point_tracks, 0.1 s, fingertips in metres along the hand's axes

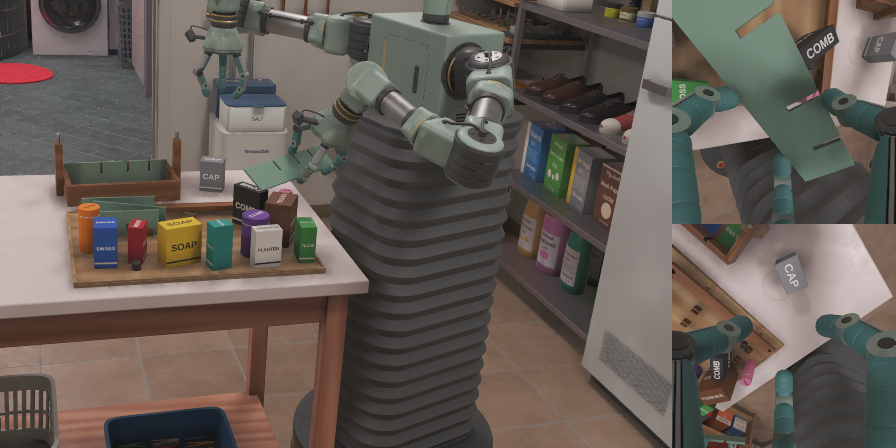R -270 -316 2113, -8 93 37, 82 -15 56, 61, tips 0 -38 146, 34 19 147, -34 19 147. L -61 -124 1874, -52 62 59, -63 -74 22, 77, tips 0 43 147, 41 -25 147, -41 -25 147. Base. Camera 1648, 8 -93 -37
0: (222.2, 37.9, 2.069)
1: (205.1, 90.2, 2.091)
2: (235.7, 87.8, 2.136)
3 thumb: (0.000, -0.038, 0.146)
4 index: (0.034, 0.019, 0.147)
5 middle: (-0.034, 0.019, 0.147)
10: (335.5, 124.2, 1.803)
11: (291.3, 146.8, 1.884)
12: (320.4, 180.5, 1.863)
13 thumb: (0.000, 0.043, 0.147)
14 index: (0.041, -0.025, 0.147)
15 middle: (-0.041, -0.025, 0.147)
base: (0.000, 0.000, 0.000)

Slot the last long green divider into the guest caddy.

0: (222.1, 37.9, 2.069)
1: (205.0, 90.2, 2.091)
2: (235.6, 87.8, 2.136)
4 index: (0.034, 0.020, 0.147)
5 middle: (-0.034, 0.020, 0.147)
10: (335.7, 125.1, 1.803)
11: (289.9, 140.6, 1.882)
12: (310.7, 173.0, 1.873)
13 thumb: (0.000, 0.028, 0.144)
14 index: (0.036, -0.015, 0.146)
15 middle: (-0.035, -0.015, 0.146)
